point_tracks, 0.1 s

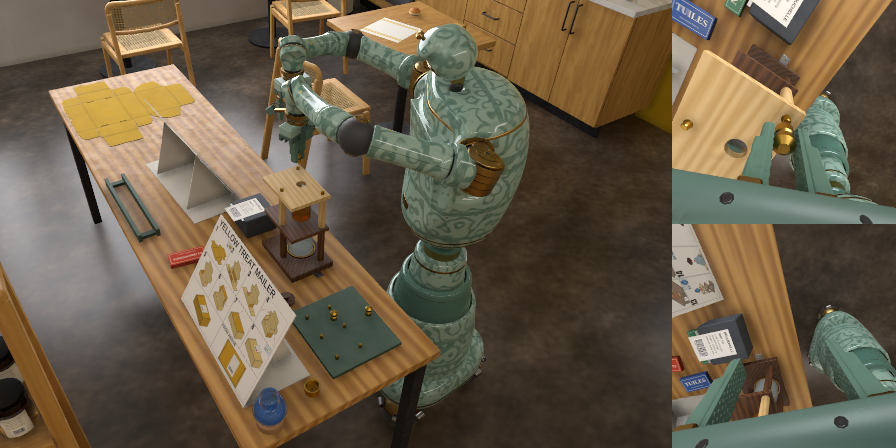R -139 -360 1866, -4 76 65, 84 -32 43, 79. L -113 -200 1711, -4 76 64, 60 -50 63, 20. Base. Camera 1292, 4 -76 -65
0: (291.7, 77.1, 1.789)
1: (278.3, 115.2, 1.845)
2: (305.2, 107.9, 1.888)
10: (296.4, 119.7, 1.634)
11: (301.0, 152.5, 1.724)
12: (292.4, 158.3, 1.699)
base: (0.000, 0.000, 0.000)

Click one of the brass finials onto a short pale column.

10: (296.3, 121.0, 1.639)
11: (299.8, 154.4, 1.726)
12: (293.3, 158.7, 1.707)
